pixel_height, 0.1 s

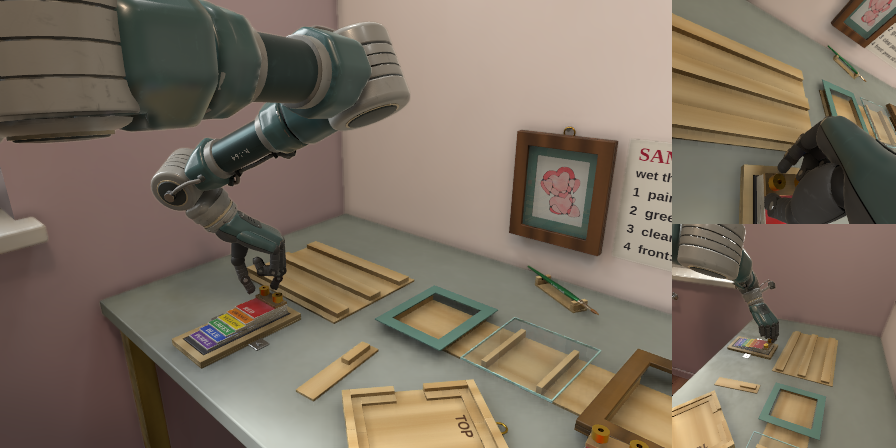R -138 394 782, -1 100 0, 96 1 26, 13, tips 15 27 125, 15 67 125, 6 44 74, -10 40 66, -22 39 59. Base. Camera 449, -1 35 94, 100 4 0

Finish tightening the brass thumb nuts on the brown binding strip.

R262283054500465500494t500505500i500496500m500500500r500500500l501500499 B500500500
